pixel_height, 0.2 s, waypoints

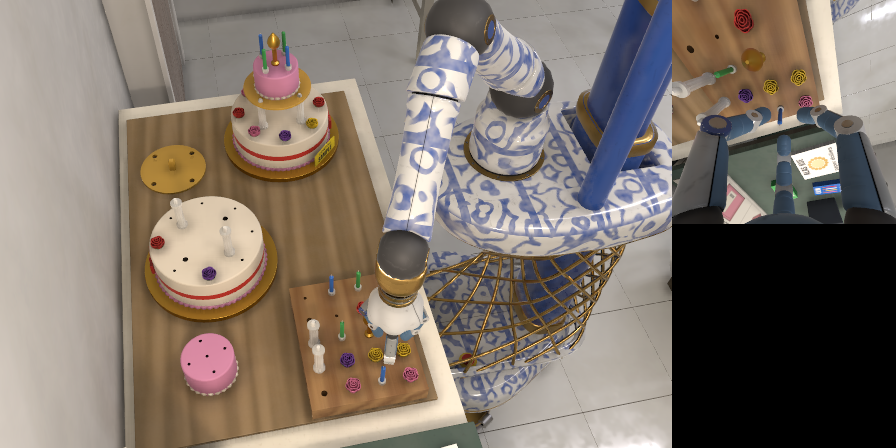R 94 1063 578, 0 100 1, 79 1 -62, 35, tips 0 -26 146, 22 13 146, -22 13 146. Base. Camera 1217, 0 79 61, 100 0 0

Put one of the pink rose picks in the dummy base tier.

R409349145500498500501t500499500i500500500m499501500 B500500500
